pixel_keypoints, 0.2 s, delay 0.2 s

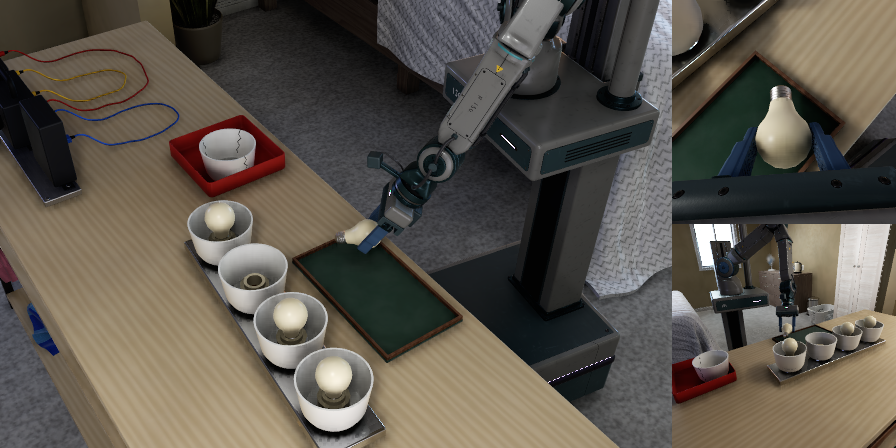R 59 22 1557, -55 61 57, 15 -60 78, 54. Camera 1087, 0 -76 -65

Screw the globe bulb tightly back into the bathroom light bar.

R541410468505497467527484464
